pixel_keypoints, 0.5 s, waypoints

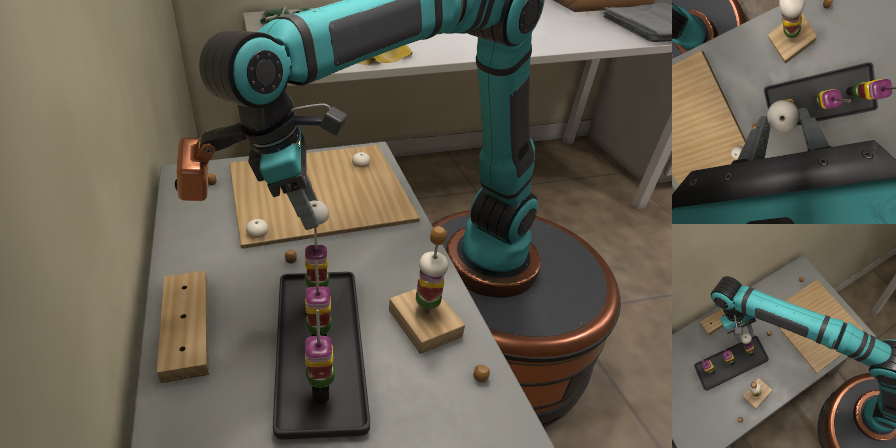R -39 -21 755, 31 73 61, 5 63 -78, 42. Camera 660, 0 -78 -63

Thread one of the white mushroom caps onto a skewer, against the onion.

R444430552473504543474541551
